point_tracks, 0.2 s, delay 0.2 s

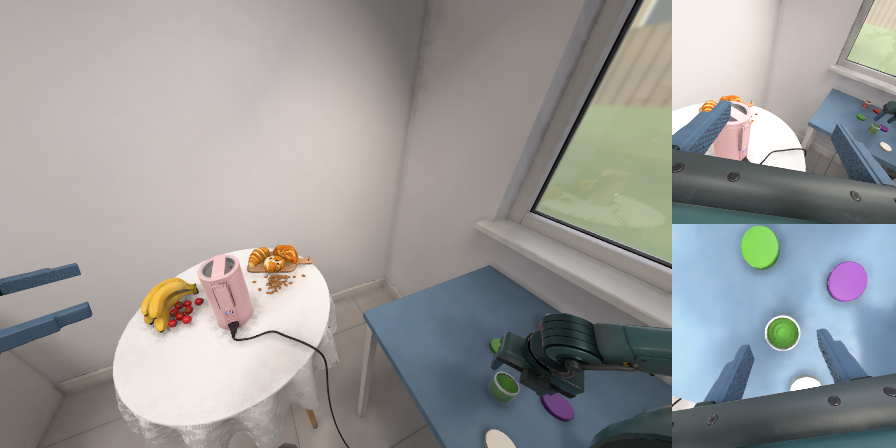R 389 326 480, 17 72 67, 79 31 -53, 70. L -388 97 330, 64 -22 74, 76 34 -55, 110. Base. Camera 1388, 0 -86 -51
0: (542.0, 357.4, 0.399)
1: (492.1, 361.6, 0.504)
2: (543.3, 389.8, 0.457)
10: (-96.2, 338.6, 0.241)
11: (77.0, 314.2, 0.294)
12: (67.0, 269.1, 0.366)
base: (0.000, 0.000, 0.000)

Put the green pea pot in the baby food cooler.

0: (530.4, 364.8, 0.429)
1: (485.1, 367.3, 0.534)
2: (532.4, 394.5, 0.487)
10: (-95.7, 338.4, 0.241)
11: (77.3, 314.1, 0.294)
12: (67.3, 269.0, 0.366)
